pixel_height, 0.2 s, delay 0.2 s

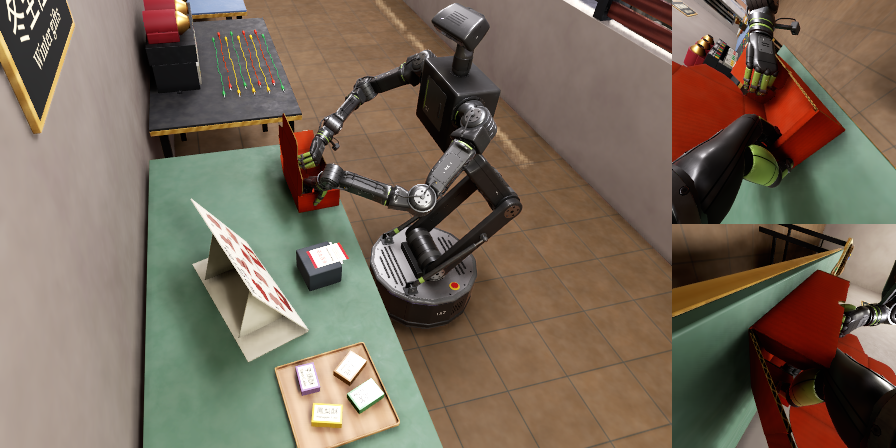R -123 1150 1560, -90 38 -20, 27 16 -95, 0, tips 16 39 124, 21 52 126, 5 51 124, -13 46 120, -28 49 110. L -43 1156 1354, -20 98 -4, 32 3 -95, 4, tips 14 -39 122, 21 -57 124, 3 -58 124, -13 -58 122, -28 -59 109. Base. Camera 1198, 2 68 73, 100 -3 0

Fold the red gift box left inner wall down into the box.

R295166040501500500500t503534482i498472484m500499499r501498499l500500500 L314199045508502503496t504470484i499512495m501509496r501507497l501502499 B500500500
